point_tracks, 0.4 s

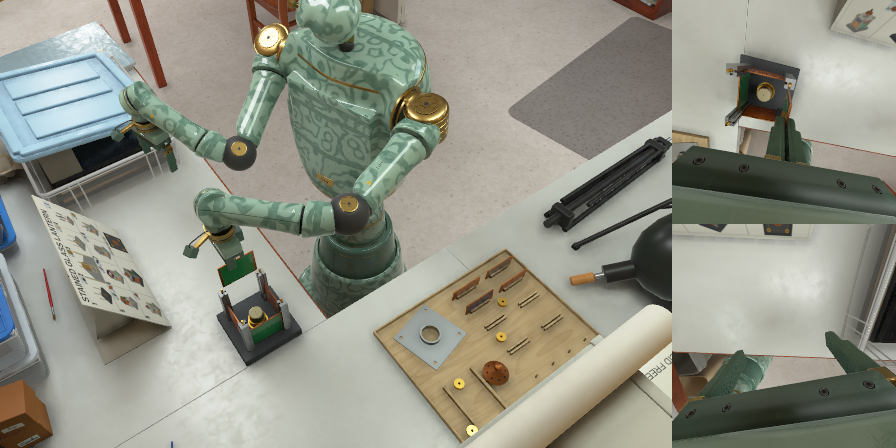R -503 -188 1599, 3 64 77, -77 -48 42, 110. L -257 97 1364, 3 64 77, -56 -63 54, 2. Base. Camera 2142, -2 -64 -77
0: (146.8, 124.6, 1.506)
1: (173.5, 167.1, 1.571)
2: (144.6, 147.4, 1.626)
10: (220.2, 232.0, 1.271)
11: (227.3, 259.7, 1.370)
12: (231.4, 265.8, 1.358)
base: (0.000, 0.000, 0.000)

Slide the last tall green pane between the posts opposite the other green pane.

0: (146.9, 124.6, 1.506)
1: (173.5, 167.1, 1.571)
2: (144.7, 147.3, 1.626)
10: (220.7, 233.7, 1.277)
11: (227.8, 261.4, 1.375)
12: (231.6, 266.9, 1.364)
